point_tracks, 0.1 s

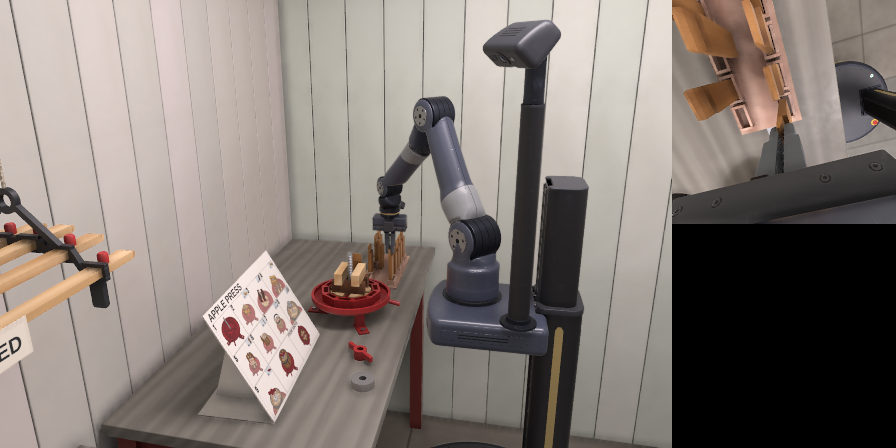R 185 86 1953, 4 95 31, 97 4 -25, 5. Base. Camera 817, -3 -95 -31
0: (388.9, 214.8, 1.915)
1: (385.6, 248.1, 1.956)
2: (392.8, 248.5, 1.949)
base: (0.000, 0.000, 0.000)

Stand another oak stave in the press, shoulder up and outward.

0: (383.8, 210.0, 1.904)
1: (381.3, 243.8, 1.942)
2: (387.2, 243.8, 1.940)
